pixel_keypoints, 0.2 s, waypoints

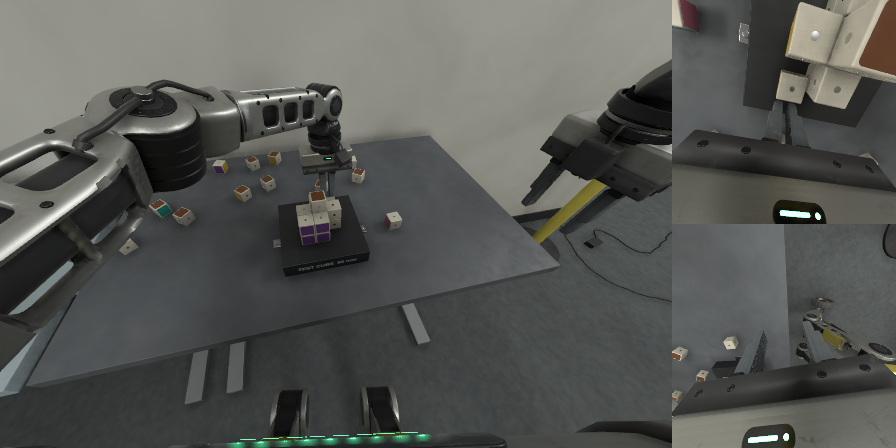R 315 -19 328, 0 66 75, 37 70 -61, 51. L -21 -78 568, 2 73 68, -98 16 -14, 7. Base. Head -2 49. Camera 1245, 0 -66 -75

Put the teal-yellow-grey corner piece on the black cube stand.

R793360500 L488386500485455499498452501 B500500500
